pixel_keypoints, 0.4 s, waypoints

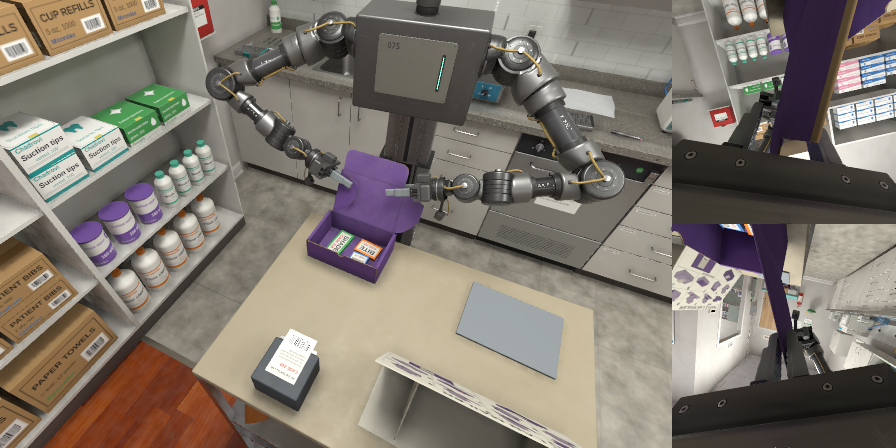R 42 -128 1121, 80 57 -21, 43 -28 86, 8. L 169 -100 1070, -90 -2 43, -42 28 -86, 51. Base. Camera 895, 1 -69 -72

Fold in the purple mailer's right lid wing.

R482408500511439503513437496 L604447490560451494565445487 B500500500
